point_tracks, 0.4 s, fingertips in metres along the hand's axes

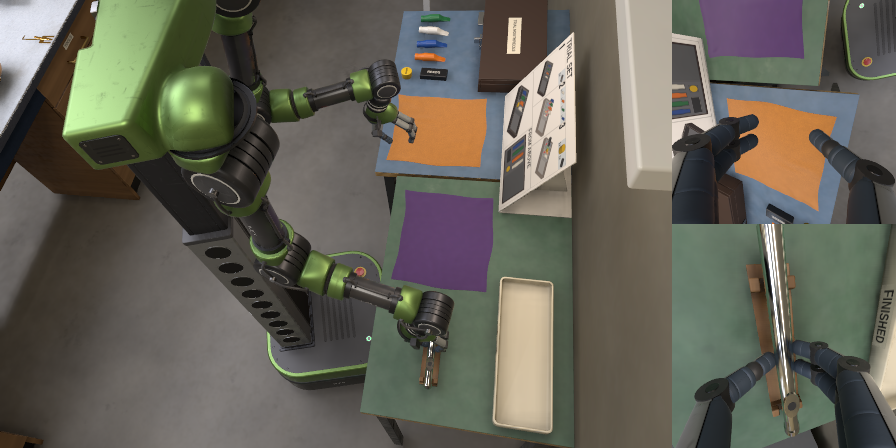R 237 298 1350, 42 48 77, 89 -4 -45, 16, tips 0 -16 145, 12 16 147, -12 17 147. L 182 -246 1544, 53 49 69, -81 5 59, 54, tips 0 36 146, 12 -35 146, -12 -35 146. Base. Camera 2207, -17 -47 -87
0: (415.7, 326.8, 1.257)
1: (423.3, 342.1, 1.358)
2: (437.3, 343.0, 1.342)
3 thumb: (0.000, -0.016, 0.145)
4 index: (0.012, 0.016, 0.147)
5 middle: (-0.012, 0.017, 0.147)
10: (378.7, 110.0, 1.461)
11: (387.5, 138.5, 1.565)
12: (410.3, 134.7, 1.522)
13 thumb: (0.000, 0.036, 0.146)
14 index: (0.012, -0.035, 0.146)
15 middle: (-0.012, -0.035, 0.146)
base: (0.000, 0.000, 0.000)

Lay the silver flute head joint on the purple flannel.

0: (414.2, 298.0, 1.265)
1: (424.5, 315.5, 1.363)
2: (432.8, 315.9, 1.353)
3 thumb: (0.000, -0.006, 0.141)
4 index: (0.012, 0.008, 0.144)
5 middle: (-0.012, 0.008, 0.144)
10: (406.9, 135.0, 1.478)
11: (408.3, 161.1, 1.587)
12: (432.7, 159.9, 1.550)
13 thumb: (0.000, 0.036, 0.145)
